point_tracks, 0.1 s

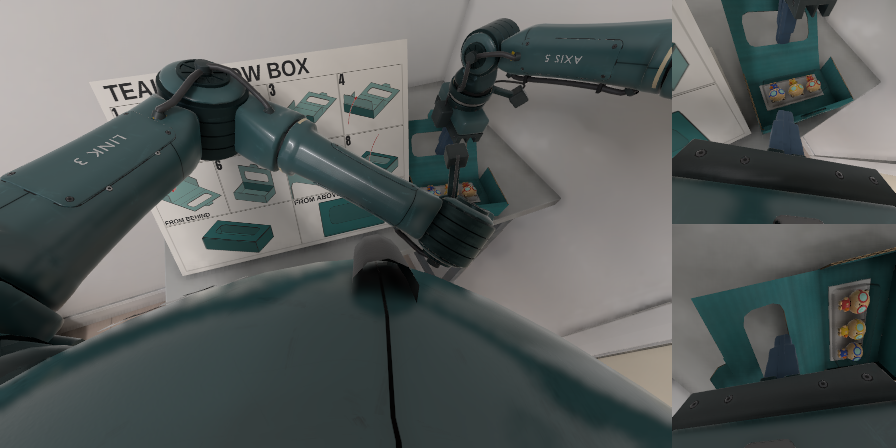R 224 -157 596, 0 48 88, 16 87 -47, 0. L 187 -30 501, 28 -19 94, 92 32 -22, 0. Base. Head 7 57. Camera 1261, 0 -55 -84
0: (464.3, 99.3, 0.491)
1: (439.7, 145.0, 0.601)
2: (442.9, 152.0, 0.591)
10: (446.2, 217.5, 0.388)
11: (446.0, 207.7, 0.499)
12: (434.6, 204.3, 0.503)
base: (0.000, 0.000, 0.000)
head: (0.122, 0.995)

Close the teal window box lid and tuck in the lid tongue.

0: (476.4, 108.6, 0.464)
1: (444.7, 144.7, 0.581)
2: (447.4, 153.2, 0.575)
10: (444.5, 219.4, 0.395)
11: (444.1, 210.6, 0.506)
12: (433.0, 207.2, 0.510)
